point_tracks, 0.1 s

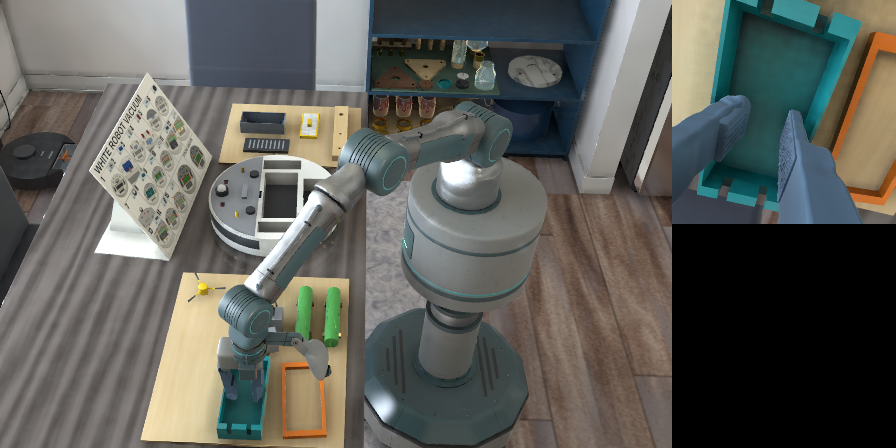R -167 340 1560, -2 74 68, 100 4 -1, 31. Base. Camera 2103, 2 -74 -67
0: (248.9, 354.3, 1.479)
1: (239.7, 390.7, 1.560)
2: (264.9, 391.6, 1.560)
base: (0.000, 0.000, 0.000)

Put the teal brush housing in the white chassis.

0: (250.3, 356.6, 1.484)
1: (238.6, 392.6, 1.566)
2: (268.6, 394.0, 1.565)
